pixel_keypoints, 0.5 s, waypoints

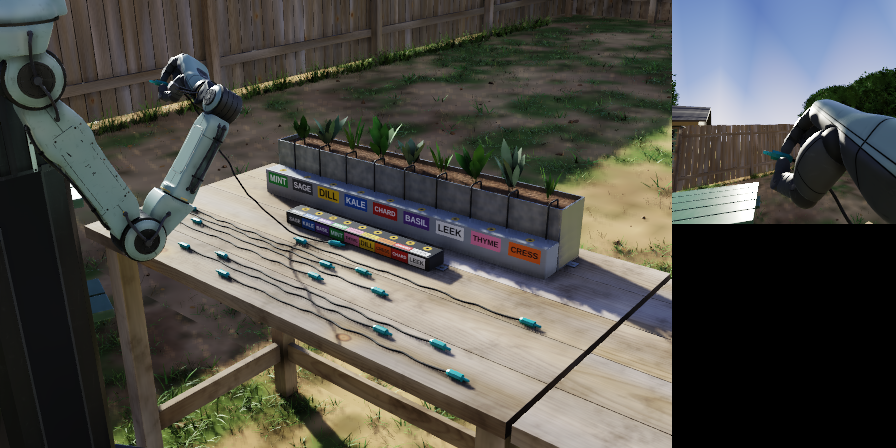R -428 -343 1841, -76 18 62, 9 -92 39, 1, tips 23 40 128, 25 66 130, 8 54 76, -14 52 68. Base. Camera 760, -3 -92 -38

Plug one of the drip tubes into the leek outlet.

R344212390316236404314228399t503521488i505481487m500500501r500500500 B500500500
